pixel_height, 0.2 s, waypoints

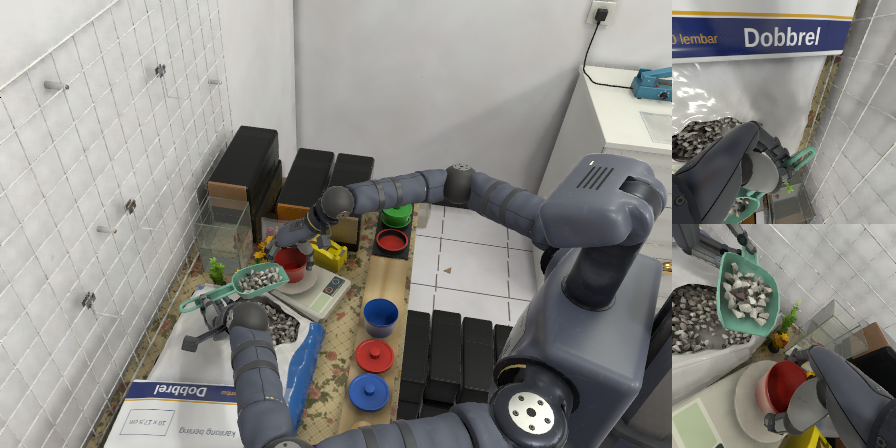R -80 966 914, 0 100 0, -100 0 10, 69, tips 15 6 124, 24 90 125, 6 91 125, -10 41 61, -22 40 55. L -252 903 739, -55 10 83, -3 -99 10, 0, tips 16 -39 124, 20 -53 125, 5 -51 126, -12 -49 120, -27 -47 108. Base. Camera 1044, 2 67 74, 100 -3 0

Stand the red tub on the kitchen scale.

R291263078500500500498m500500500r499500499l500500499 L204302141500500500500t502472487i500514494m499508496r501503498l500503499 B500500500
